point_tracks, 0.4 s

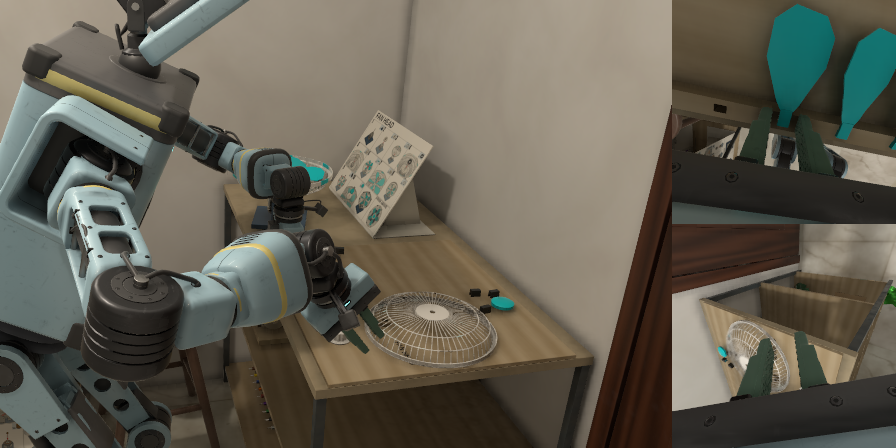R 53 182 1113, 47 66 58, -72 67 -19, 23. L -117 99 1637, -7 92 38, 29 38 -88, 26. Base. Camera 754, 7 -93 -37
0: (332.3, 291.6, 1.043)
1: (377.4, 327.3, 1.117)
2: (358.2, 346.5, 1.109)
10: (287.5, 218.1, 1.591)
11: (287.4, 269.6, 1.616)
12: (282.9, 261.1, 1.657)
base: (0.000, 0.000, 0.000)

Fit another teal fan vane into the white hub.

0: (332.3, 291.5, 1.043)
1: (377.4, 327.3, 1.117)
2: (358.2, 346.4, 1.109)
10: (287.3, 219.3, 1.592)
11: (286.1, 268.3, 1.629)
12: (284.2, 264.6, 1.646)
